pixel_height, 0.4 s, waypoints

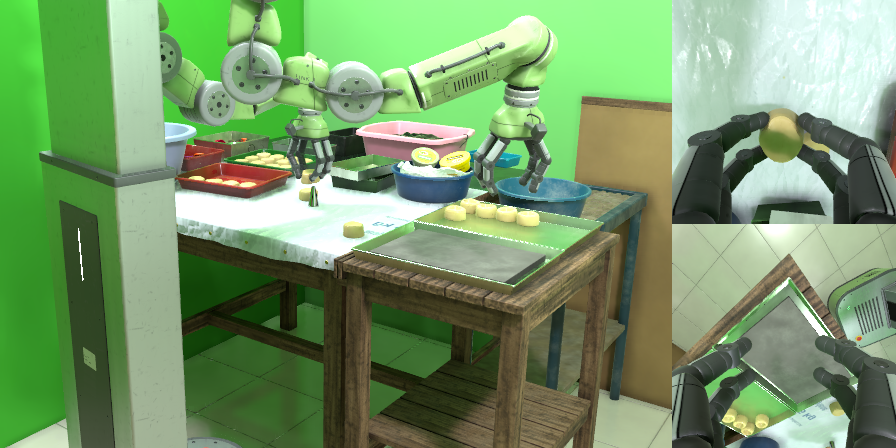R 317 335 1403, -4 99 13, -96 0 -27, 62, tips 18 -39 146, 18 39 146, -18 39 146, -18 -39 146. L -62 443 1942, 0 100 0, -80 0 60, 26, tips 18 21 146, 18 -21 146, -18 -21 146, -18 20 147. Base. Camera 530, 0 28 96, 100 -1 0

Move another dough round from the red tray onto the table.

R508182195500500500501t500500500i500500500m500500500r500500500 L351184085500499499498t500499499i500500501m500500500r500500500 B500500500
